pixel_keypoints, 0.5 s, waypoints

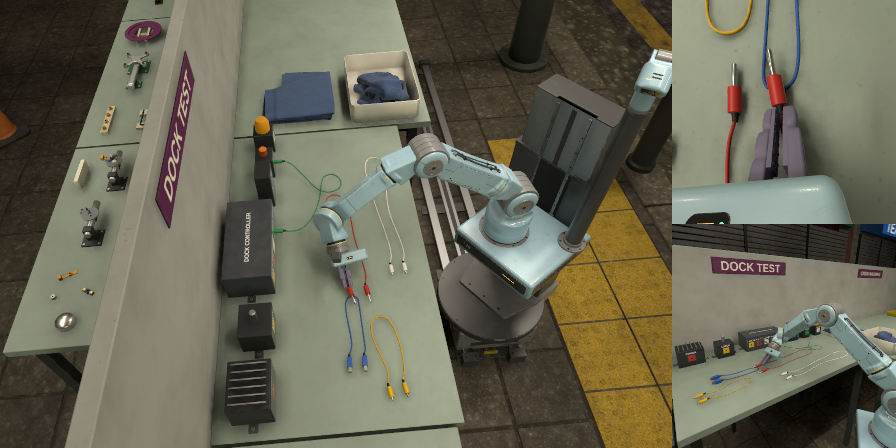R 30 171 1510, 24 97 -1, -96 24 -13, 5. Base. Camera 1297, -5 -63 -77

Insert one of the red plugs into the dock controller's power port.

R507500472506564471501562475 B500500500
